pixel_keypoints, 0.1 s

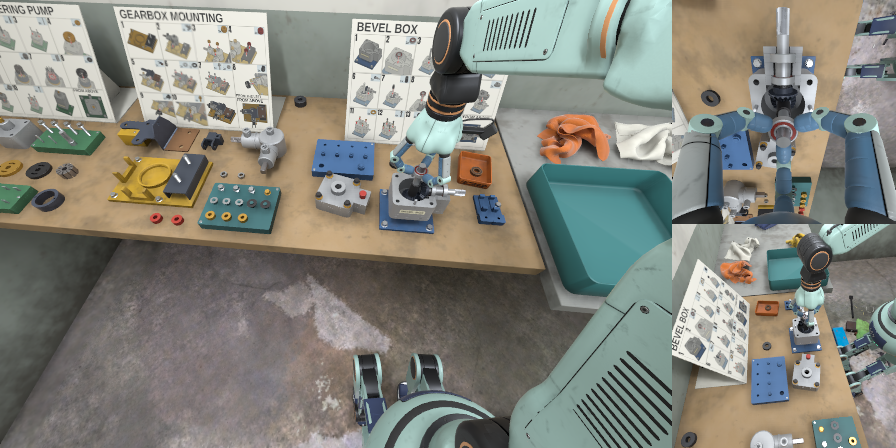R 176 -106 561, 0 53 85, -58 69 -43, 26, tips 0 -22 132, 19 9 132, -17 10 131. Camera 560, 0 -53 -85

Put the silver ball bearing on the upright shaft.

R596362527583424516576438528t500508496i490494494m508495495
